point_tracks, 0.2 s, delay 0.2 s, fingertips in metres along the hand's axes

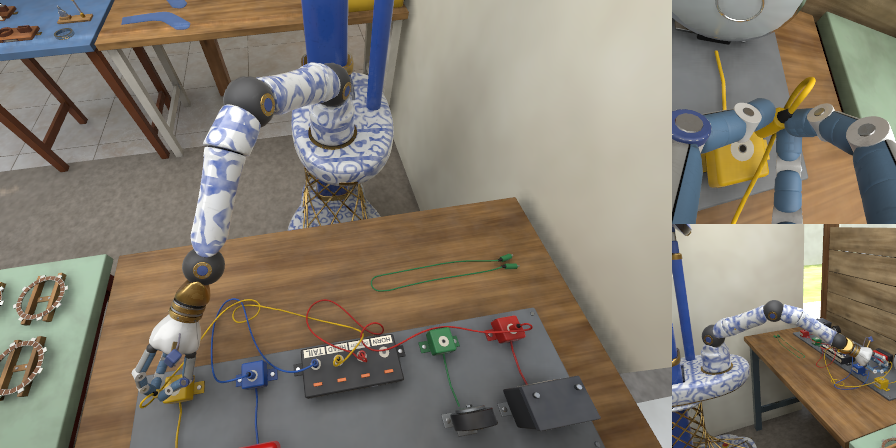R -340 314 576, -36 93 -1, -93 -35 11, 6, tips 0 -15 146, 5 7 142, -6 8 144. Base. Camera 764, -2 -52 -85
0: (178.3, 329.4, 0.576)
1: (161.4, 391.6, 0.574)
2: (149.5, 385.9, 0.577)
3 thumb: (0.000, -0.015, 0.146)
4 index: (0.005, 0.007, 0.142)
5 middle: (-0.006, 0.008, 0.144)
base: (0.000, 0.000, 0.000)

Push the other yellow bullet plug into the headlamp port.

0: (187.4, 326.4, 0.604)
1: (171.3, 387.0, 0.599)
2: (156.7, 380.0, 0.602)
3 thumb: (0.000, 0.008, 0.132)
4 index: (-0.014, -0.008, 0.126)
5 middle: (0.016, -0.009, 0.124)
